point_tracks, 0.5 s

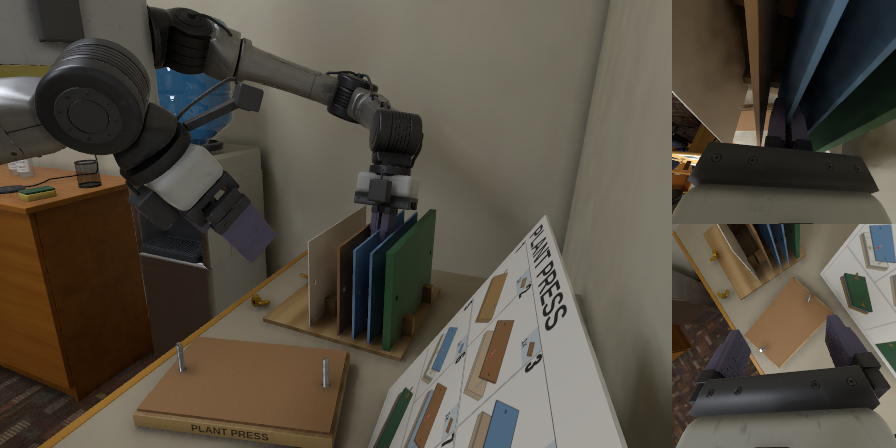R -114 3 453, 45 61 65, 67 26 -70, 94. L 77 20 716, -12 99 8, 90 14 -42, 3. Base. Camera 392, 0 -95 -32
0: (146.2, 143.5, 0.375)
1: (204.7, 212.6, 0.493)
2: (257.4, 240.9, 0.413)
10: (389.8, 164.1, 0.706)
11: (387.1, 236.0, 0.711)
12: (374.1, 233.9, 0.721)
base: (0.000, 0.000, 0.000)

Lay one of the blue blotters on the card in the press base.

0: (146.1, 143.4, 0.375)
1: (204.6, 212.5, 0.493)
2: (257.3, 240.9, 0.413)
10: (391.5, 129.6, 0.689)
11: (387.8, 203.4, 0.693)
12: (376.4, 201.9, 0.702)
